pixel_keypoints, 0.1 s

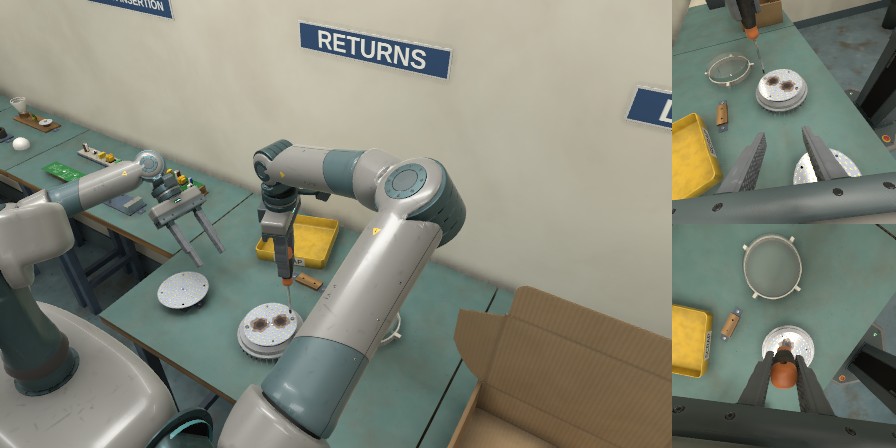R -107 89 1073, 0 78 63, -17 62 -76, 32. L -314 77 1231, 54 84 8, -67 48 -57, 56. Base. Camera 968, -1 -78 -63

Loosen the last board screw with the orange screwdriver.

R448495501454554489450564513 L347484500 B500500500
